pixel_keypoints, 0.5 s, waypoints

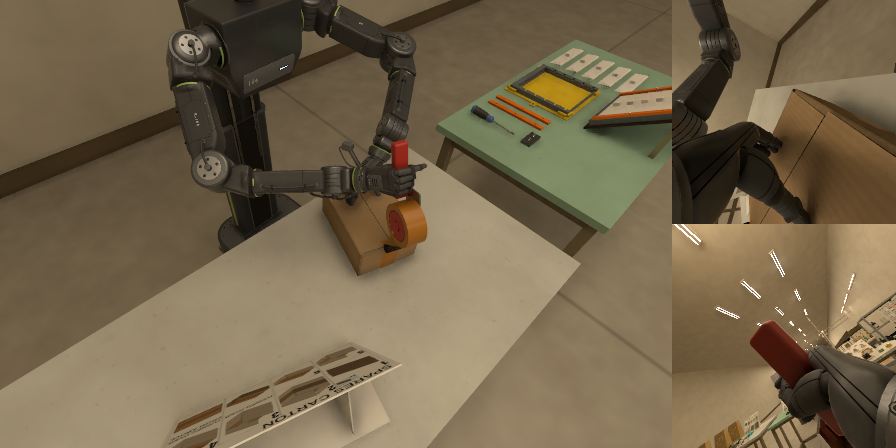R 185 -127 828, 95 -27 15, 25 38 -89, 0, tips 16 51 90, 17 54 107, 4 25 71, -8 23 71, -17 32 77. L 79 -80 1068, 12 88 46, 92 -27 28, 80, tips 8 6 104, 14 -87 105, 3 -86 106, -10 -87 102, -23 -86 87. Base. Camera 893, 4 -62 -78

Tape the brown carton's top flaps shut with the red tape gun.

R519410544566389543569390543t503520481i499490497m501499495r500497493l503493493 L522403506540455505512468509t505499501i504503501m500500500r500500500l500500500 B500500500
